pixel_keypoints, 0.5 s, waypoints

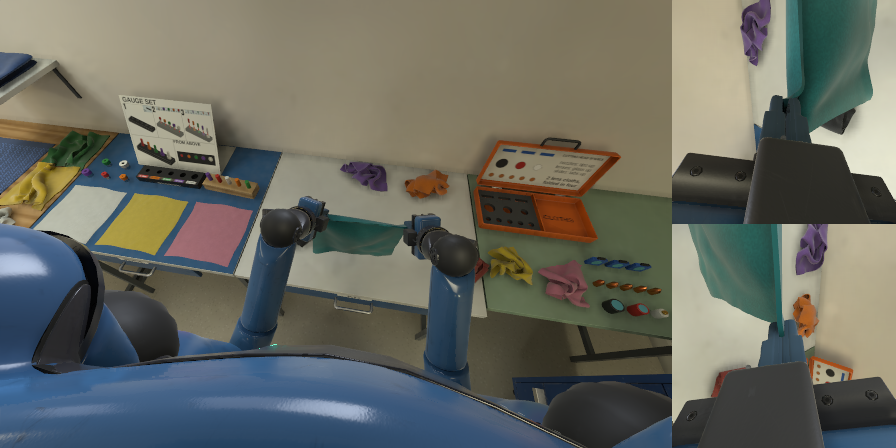R 198 6 667, -6 -22 97, -6 -97 -23, 3. L -37 -29 689, 30 -17 94, -30 92 26, 5. Base. Head 10 58. Camera 1689, 0 -53 -85

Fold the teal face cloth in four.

R592521500573506499573498502 L467493501483491502487474499 B500500500 E501500
